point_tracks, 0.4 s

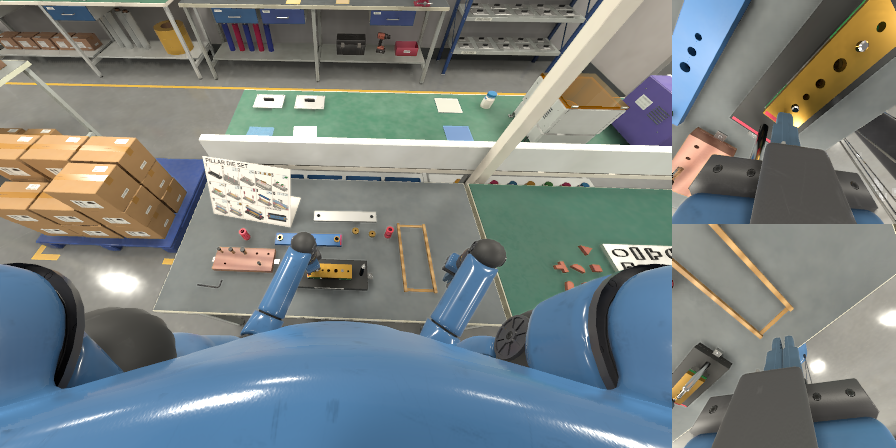R 382 185 760, 0 49 87, 82 50 -28, 5. L -98 173 879, 0 50 87, 49 75 -44, 0. Base. Head 0 60. Camera 928, 0 -50 -87
0: (465.6, 265.9, 0.656)
1: (444.2, 275.3, 0.764)
2: (451.2, 279.5, 0.757)
10: (306.6, 255.7, 0.775)
11: (311.2, 269.3, 0.875)
12: (308.9, 265.0, 0.883)
base: (0.000, 0.000, 0.000)
head: (0.002, 1.048)

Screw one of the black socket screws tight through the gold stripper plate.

0: (465.4, 265.5, 0.656)
1: (443.7, 274.8, 0.765)
2: (451.4, 279.4, 0.757)
10: (306.5, 256.5, 0.780)
11: (308.7, 270.1, 0.879)
12: (311.2, 265.6, 0.888)
